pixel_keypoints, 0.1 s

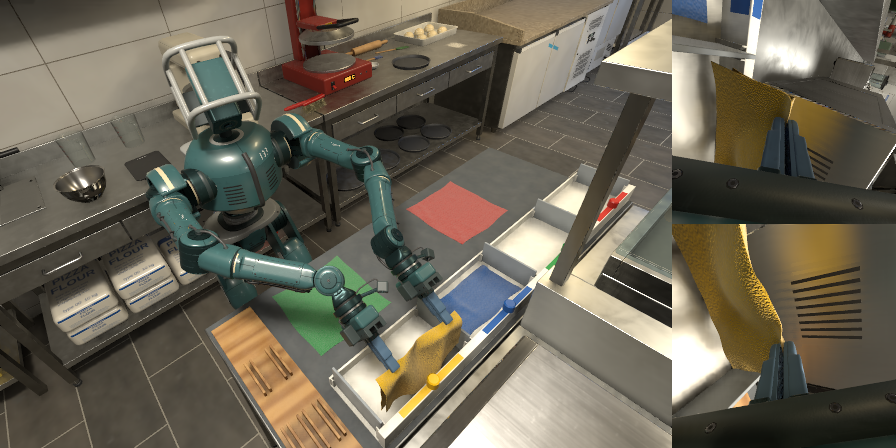R 111 283 746, 60 78 -19, 24 -40 -88, 2. L 239 208 819, 58 79 -19, 26 -40 -88, 2. Base. Camera 876, -9 -75 -65

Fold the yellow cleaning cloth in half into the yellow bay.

R522645508555719509560718503 L577584507614648501606651508 B500500500
